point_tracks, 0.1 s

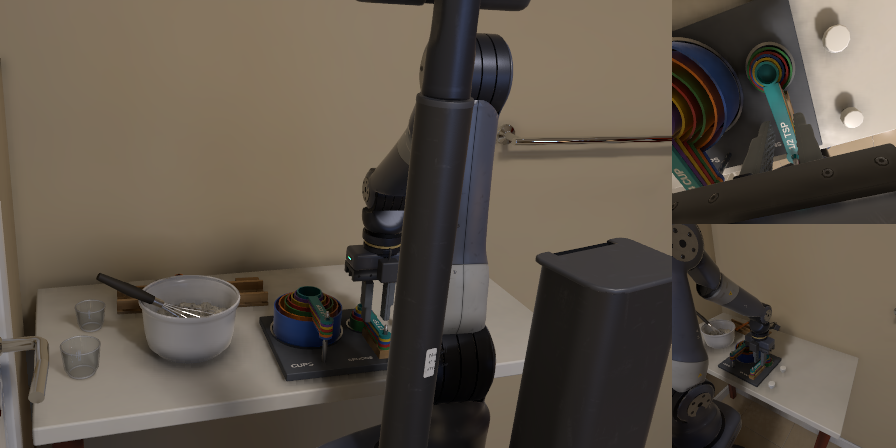R 68 153 1275, -7 94 34, 95 -4 31, 24. Base. Camera 1491, 7 -94 -35
0: (381.1, 247.5, 1.234)
1: (362.8, 313.0, 1.268)
2: (386.6, 310.9, 1.282)
base: (0.000, 0.000, 0.000)

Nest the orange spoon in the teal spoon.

0: (373.4, 234.2, 1.231)
1: (352.5, 300.4, 1.264)
2: (381.9, 298.0, 1.281)
